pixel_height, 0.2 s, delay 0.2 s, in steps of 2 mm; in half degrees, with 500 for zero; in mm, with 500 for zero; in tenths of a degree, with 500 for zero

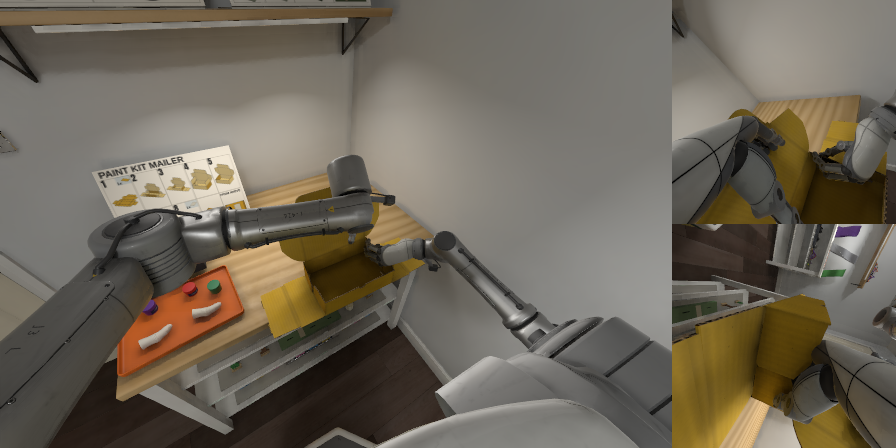R 118 606 546, -52 38 77, -82 3 -57, 0, tips 18 45 133, 26 58 135, 6 57 134, -11 53 132. L 57 458 499, 0 100 -4, -17 -4 -98, 104, tips 9 10 133, 25 -111 135, 7 -112 135, -11 -111 132. Base. Camera 1458, 0 67 74, 100 0 0

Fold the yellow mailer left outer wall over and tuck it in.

R370249419500500500500t504532483i495482491m500490495r500500500 L339223482516520495500t500499500i500498499m500500500r499497499 B500500500
